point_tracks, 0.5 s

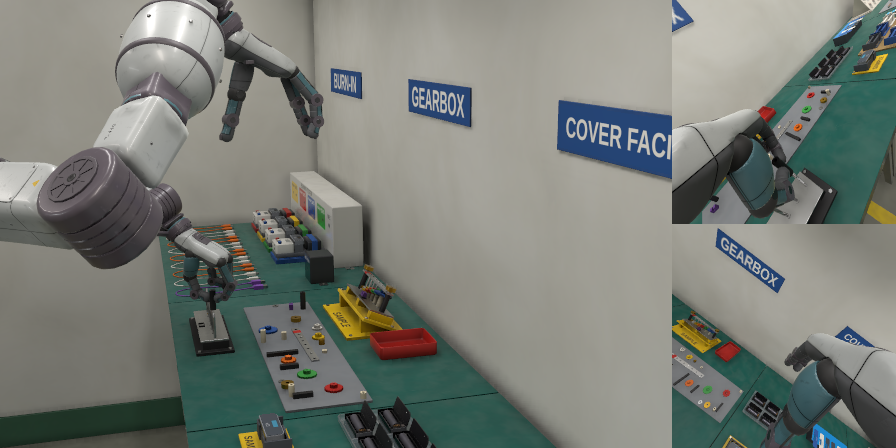R -112 -159 1407, 2 97 22, 94 -10 32, 119, tips 21 -14 152, 30 130 154, 6 130 155. L -272 174 1888, 12 97 20, -95 5 29, 1, tips 24 -42 133, 27 -70 136, 9 -56 79. Base. Camera 691, -2 -98 -22
0: (265.0, 55.0, 1.381)
1: (227.2, 130.6, 1.385)
2: (307.6, 125.6, 1.430)
3: (0.021, -0.014, 0.152)
4: (0.030, 0.130, 0.154)
5: (0.006, 0.130, 0.155)
10: (206.1, 248.9, 1.864)
11: (209.6, 300.8, 1.891)
12: (218.2, 300.5, 1.884)
13: (0.024, -0.042, 0.133)
14: (0.027, -0.070, 0.136)
15: (0.009, -0.056, 0.079)
base: (0.000, 0.000, 0.000)

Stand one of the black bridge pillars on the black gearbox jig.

0: (265.1, 55.1, 1.381)
1: (227.3, 130.7, 1.385)
2: (307.7, 125.7, 1.430)
10: (206.0, 250.0, 1.863)
11: (209.3, 302.0, 1.889)
12: (217.6, 301.8, 1.883)
13: (0.025, -0.047, 0.131)
14: (0.028, -0.065, 0.133)
